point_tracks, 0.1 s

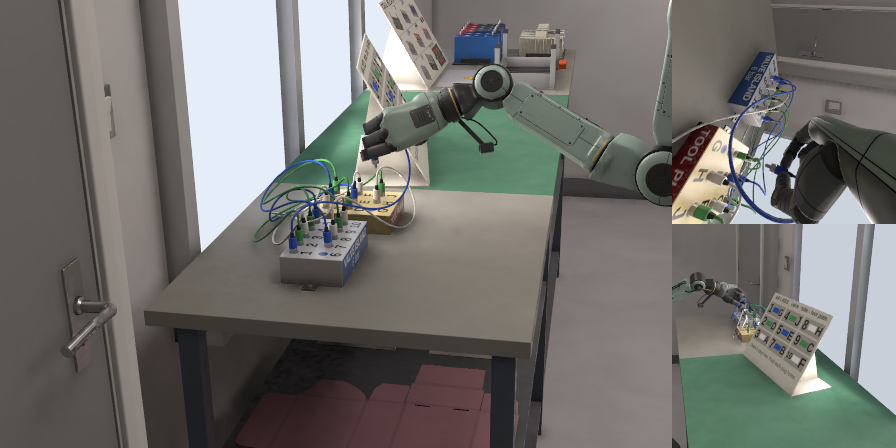R 64 -136 1839, -62 27 74, -70 25 -67, 0, tips 23 42 129, 26 67 131, 8 54 76, -14 52 68. Base. Camera 673, -4 -94 -35
0: (411.9, 129.3, 1.750)
1: (372.6, 150.1, 1.846)
2: (365.5, 152.2, 1.832)
3: (0.023, 0.042, 0.129)
4: (0.026, 0.067, 0.131)
5: (0.008, 0.054, 0.076)
6: (-0.014, 0.052, 0.068)
base: (0.000, 0.000, 0.000)

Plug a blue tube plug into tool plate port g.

0: (414.3, 145.6, 1.761)
1: (369.2, 163.2, 1.849)
2: (363.1, 165.6, 1.834)
3: (0.026, 0.060, 0.119)
4: (0.029, 0.051, 0.121)
5: (0.008, 0.053, 0.077)
